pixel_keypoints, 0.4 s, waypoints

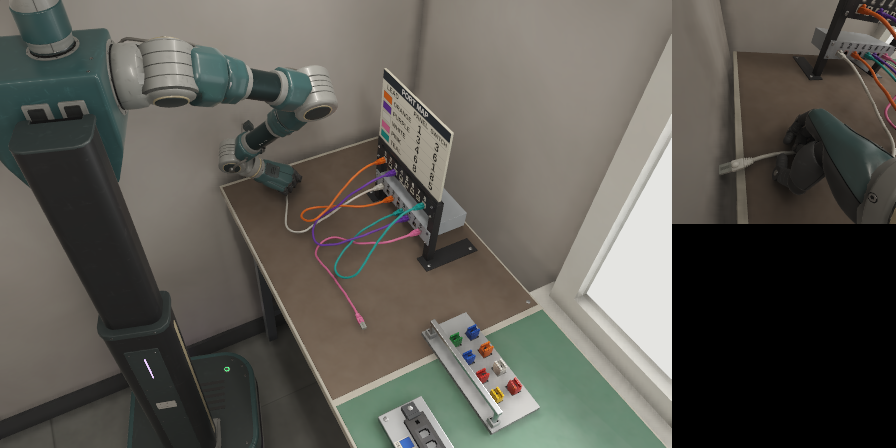R -148 -118 1606, 6 30 95, 99 10 -9, 7, tips 18 31 107, 18 63 108, 7 43 74, -10 40 66, -21 39 60. Base. Camera 1908, 0 -68 -73

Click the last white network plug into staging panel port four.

R469411501471435501478436501t500500499i500500499m500500500r500500500l500500500
